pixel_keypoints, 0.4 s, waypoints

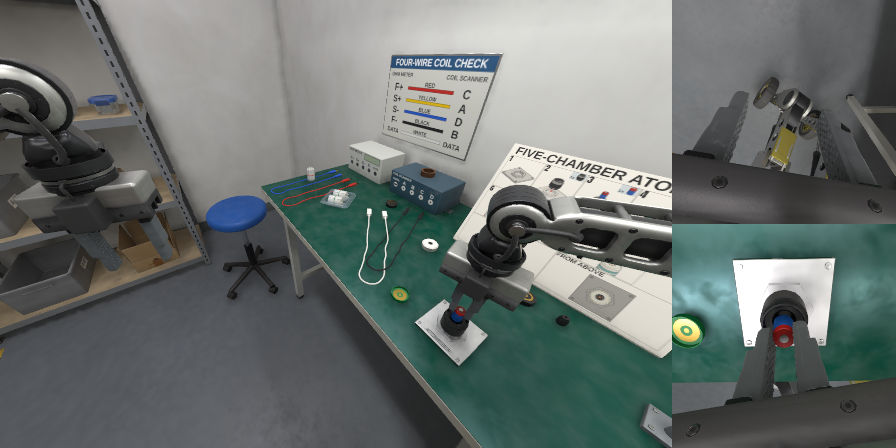R 233 154 413, 0 80 60, 72 42 -56, 16. L -295 48 337, 0 81 59, 95 -19 25, 57. Base. Head 7 37. Camera 450, 0 -80 -60

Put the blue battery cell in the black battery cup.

R649563515617624502629633524 B500500500
